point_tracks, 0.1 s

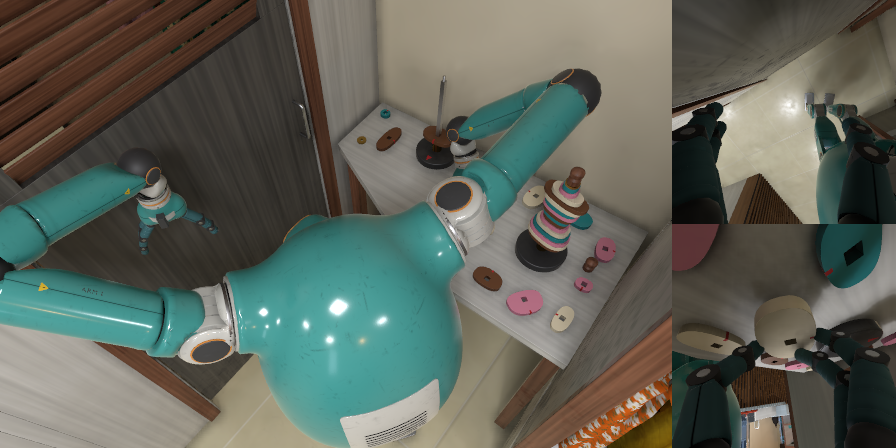R 370 -18 1250, 28 89 35, 96 -26 -9, 43, tips 0 -30 145, 12 39 147, -12 19 144. L -338 27 1028, 1 53 85, 96 -24 13, 126, tips 0 75 145, 12 -74 147, -12 -74 147. Base. Camera 1113, -10 -56 -82
0: (468.5, 173.4, 1.208)
1: (465.1, 219.3, 1.253)
2: (488.8, 213.0, 1.247)
3: (0.000, -0.030, 0.145)
4: (0.012, 0.039, 0.147)
5: (-0.012, 0.019, 0.144)
10: (159.5, 204.4, 0.926)
11: (211.5, 227.7, 1.037)
12: (143.0, 244.0, 1.018)
13: (0.000, 0.075, 0.145)
14: (0.012, -0.074, 0.147)
15: (-0.012, -0.074, 0.147)
base: (0.000, 0.000, 0.000)

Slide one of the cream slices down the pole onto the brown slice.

0: (471.8, 155.8, 1.185)
1: (464.1, 201.7, 1.237)
2: (484.9, 200.0, 1.224)
3: (0.000, -0.028, 0.145)
4: (0.012, 0.027, 0.146)
5: (-0.012, 0.027, 0.146)
10: (159.5, 204.5, 0.926)
11: (211.5, 227.8, 1.038)
12: (143.0, 244.1, 1.018)
